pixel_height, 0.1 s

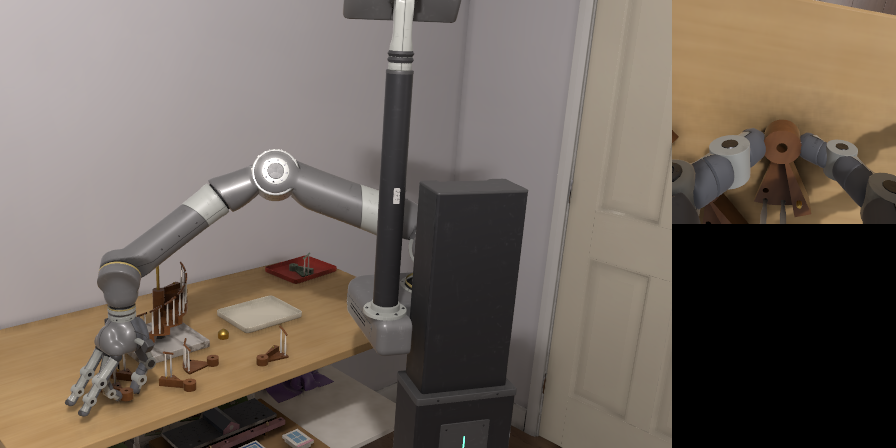R -442 839 1455, 0 100 0, -68 0 -74, 21, tips 0 -25 175, 30 117 163, 0 20 177, -30 114 166. Base. Camera 873, 1 29 96, 100 -4 0

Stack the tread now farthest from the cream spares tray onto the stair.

R124373070500504500485t500523491i500492505m500468484r500495503 B500500500
